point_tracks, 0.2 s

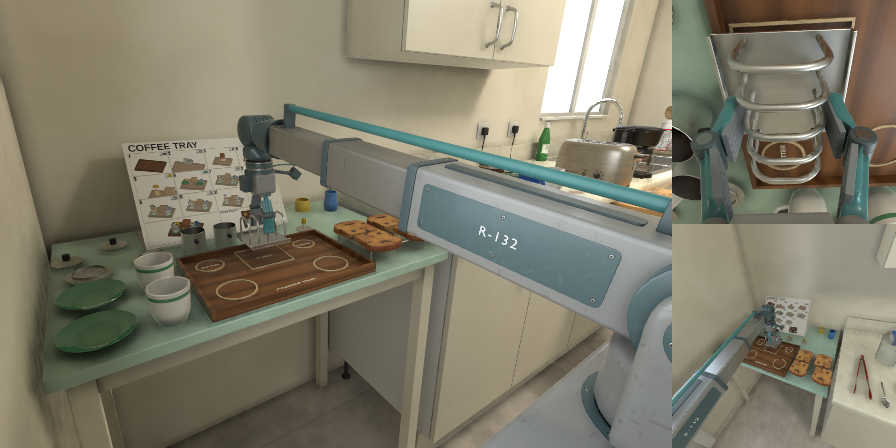R -182 1 930, -1 94 33, 56 28 -78, 60. Base. Camera 398, 1 -95 -33
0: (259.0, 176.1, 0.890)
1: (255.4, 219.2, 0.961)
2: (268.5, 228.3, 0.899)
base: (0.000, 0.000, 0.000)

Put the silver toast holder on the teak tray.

0: (258.4, 181.9, 0.884)
1: (255.4, 225.6, 0.950)
2: (266.9, 233.6, 0.897)
